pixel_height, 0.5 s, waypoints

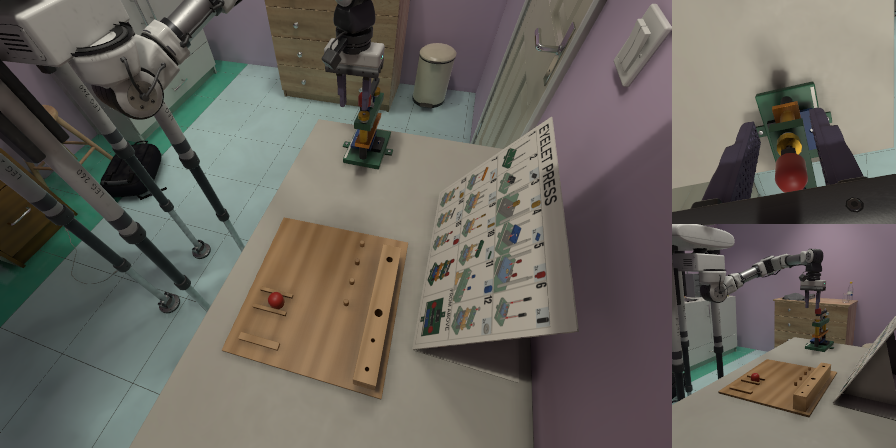R 22 405 633, 0 100 1, -95 0 31, 40. Base. Camera 639, -4 81 59, 100 5 0

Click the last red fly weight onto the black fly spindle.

R319179161500498501504 B500500500
